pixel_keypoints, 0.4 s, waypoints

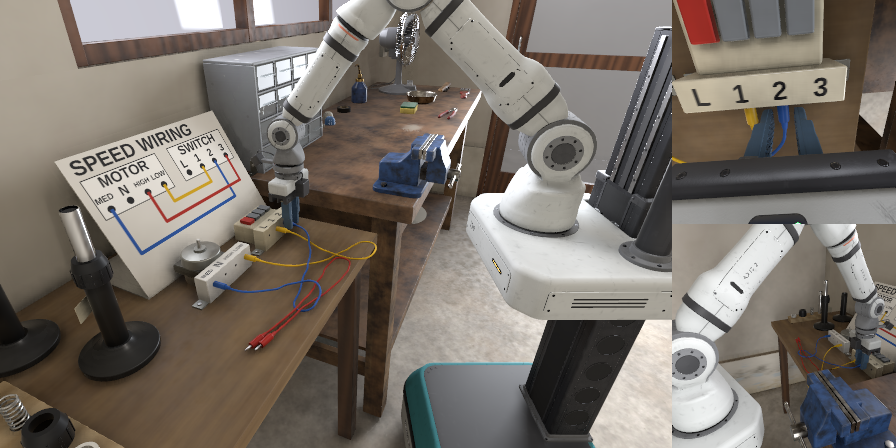R -110 -8 975, -1 87 49, 40 -45 80, 21. Camera 514, 0 -87 -49

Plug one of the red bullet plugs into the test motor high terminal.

R452418491451492491459481491
